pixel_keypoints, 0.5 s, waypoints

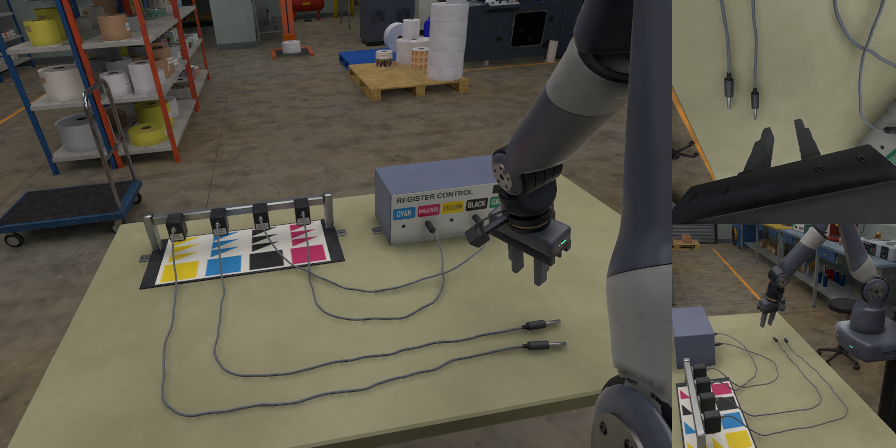R 321 78 718, 30 71 64, -55 -41 72, 32. Base. Camera 545, -5 -85 -52

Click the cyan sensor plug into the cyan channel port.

R689542492707639469689607479 B500500500
